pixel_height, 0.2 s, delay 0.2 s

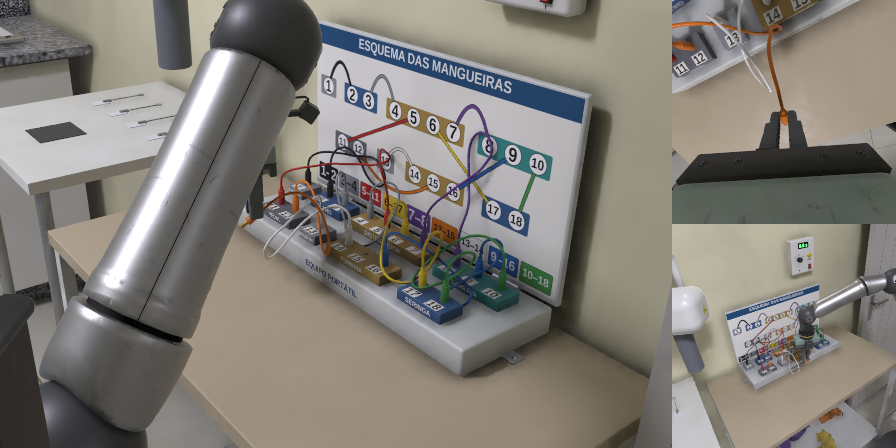R -116 484 1058, 1 100 6, 32 5 -95, 11. Base. Camera 639, 0 43 90, 100 -1 0

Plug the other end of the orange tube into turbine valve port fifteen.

R323193172522498432490 B500500500
